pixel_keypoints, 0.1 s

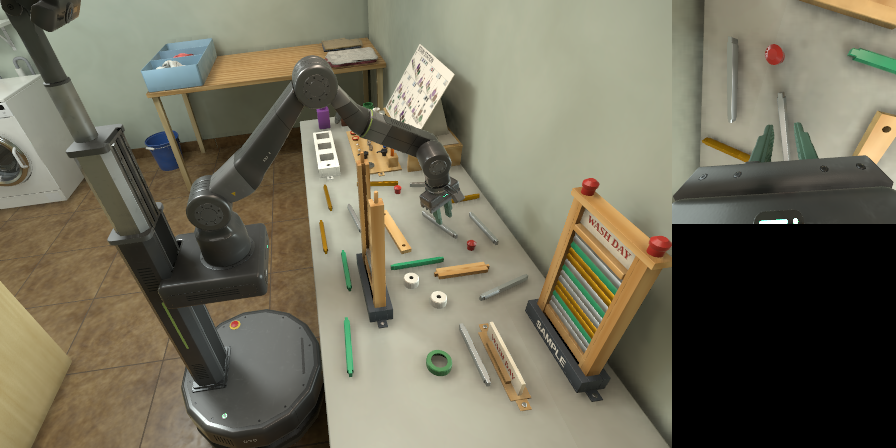R 328 -22 1191, 30 66 69, -80 57 -19, 28. Base. Camera 814, -9 -78 -62

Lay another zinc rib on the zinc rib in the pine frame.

R602457520613492519601505519 B500500500
